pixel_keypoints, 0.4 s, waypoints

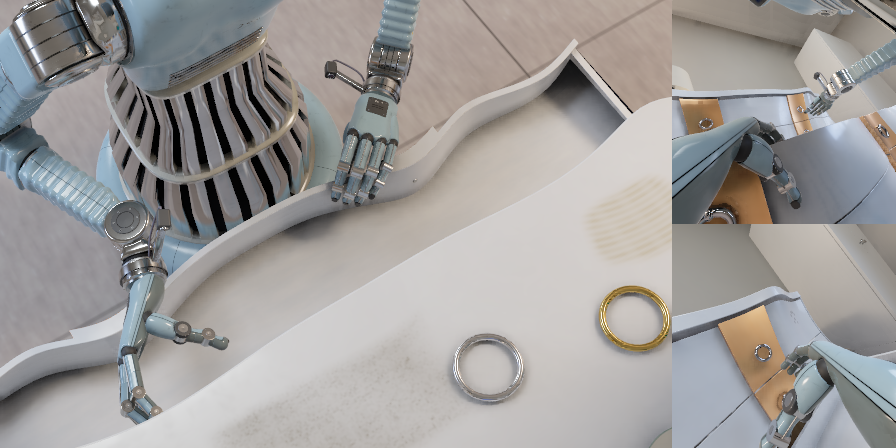R -185 202 1438, 88 48 -6, -43 70 -57, 108, tips 16 23 126, 25 155 127, 7 155 127, -11 156 122, -28 156 103. L 12 -62 1773, -31 89 33, 4 -33 94, 69, tips 16 -46 128, 25 -132 128, 6 -132 127, -11 -133 122, -27 -135 107. Camera 2020, -5 -45 -89

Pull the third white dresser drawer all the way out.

R276665500 L527327503503419502500443505t500500500i500503500m500499500r500500500l500500500
